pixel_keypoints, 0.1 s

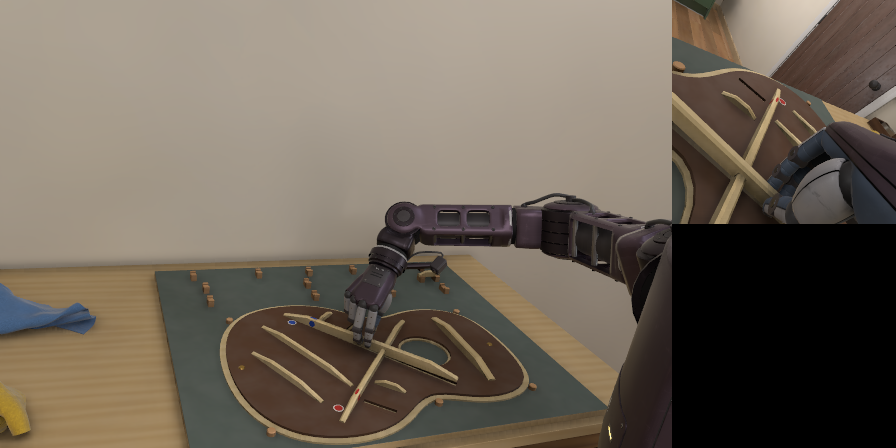R 49 185 1006, -20 95 26, -44 14 -88, 1, tips 13 31 104, 20 45 105, 5 45 105, -8 36 47, -18 35 42. Base. Camera 558, 13 -93 -35

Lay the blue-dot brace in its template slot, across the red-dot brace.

R546573502530671500526676505t505540473i495479488m498475481r500500500l500500500
